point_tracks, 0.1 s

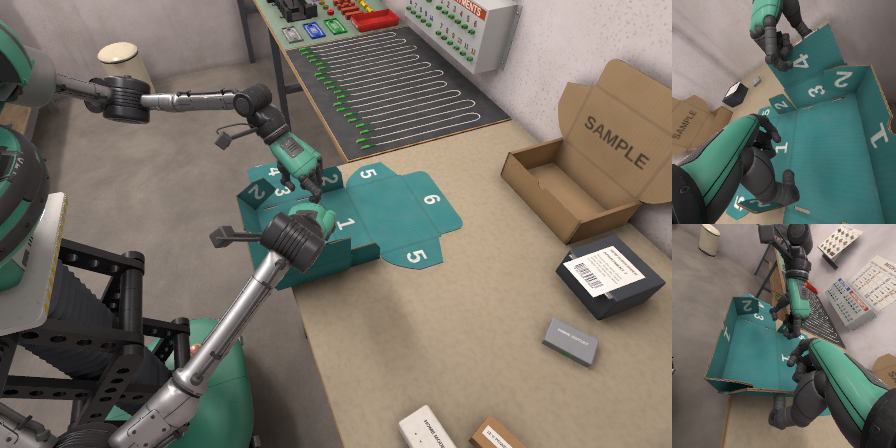R -54 42 707, 4 55 84, 7 -83 55, 28, tips 16 17 107, 16 76 107, 6 43 74, -10 40 66, -21 39 60. L -72 -60 854, 12 66 74, -75 -44 50, 29, tips 16 -17 107, 16 -77 108, 6 -43 75, -10 -40 66, -22 -39 59. Base. Camera 693, -4 -65 -76
0: (297.1, 207.4, 0.606)
1: (303.3, 257.9, 0.693)
2: (306.4, 234.8, 0.720)
3: (0.016, 0.017, 0.107)
4: (0.016, 0.076, 0.107)
5: (0.006, 0.043, 0.074)
6: (-0.010, 0.040, 0.066)
7: (-0.021, 0.039, 0.060)
10: (291.0, 151.9, 0.764)
11: (294.2, 191.2, 0.866)
12: (310.0, 200.2, 0.841)
13: (0.016, -0.017, 0.107)
14: (0.016, -0.077, 0.108)
15: (0.006, -0.043, 0.075)
16: (-0.010, -0.040, 0.066)
17: (-0.022, -0.039, 0.059)
base: (0.000, 0.000, 0.000)

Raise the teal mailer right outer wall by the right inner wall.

0: (300.3, 183.8, 0.641)
1: (305.5, 237.9, 0.722)
2: (309.3, 217.6, 0.751)
3: (0.016, 0.017, 0.106)
4: (0.016, 0.077, 0.107)
7: (-0.021, 0.039, 0.059)
10: (279.9, 127.7, 0.784)
11: (290.2, 171.0, 0.881)
12: (305.4, 176.9, 0.853)
13: (0.016, -0.016, 0.106)
16: (-0.010, -0.040, 0.067)
17: (-0.021, -0.039, 0.060)
